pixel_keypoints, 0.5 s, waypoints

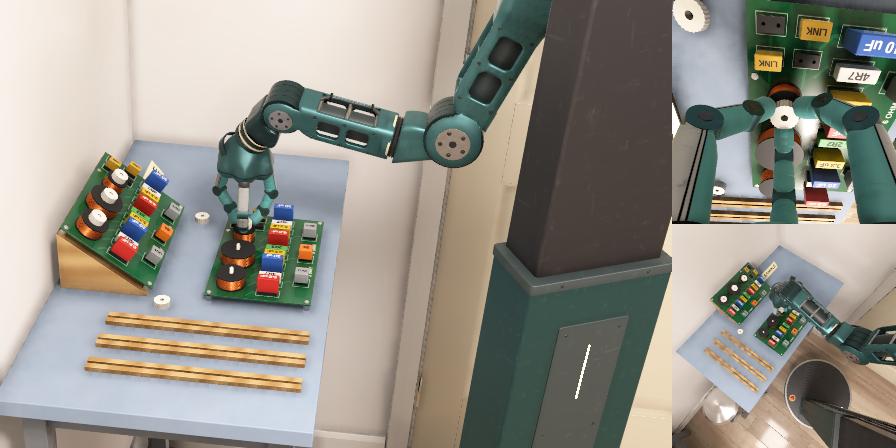R -156 -8 1715, -7 85 52, 87 31 -38, 19, tips 0 -17 152, 15 9 151, -15 9 152. Base. Camera 949, 7 -85 -52

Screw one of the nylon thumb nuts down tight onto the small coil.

R411401501405488501412498501t500511495i487492493m513492493 B500500500
